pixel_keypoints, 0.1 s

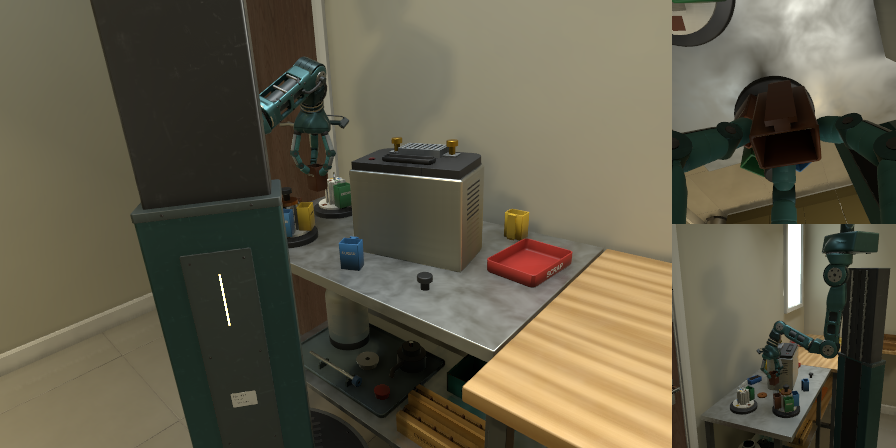R -64 -143 1196, -3 97 24, -8 24 -97, 37, tips 0 -33 152, 30 17 152, -11 6 150. Base. Camera 470, -9 -93 -36

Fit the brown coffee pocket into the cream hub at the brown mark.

R475344541476410536473413550t500510497i487492495m503498498 B500500500
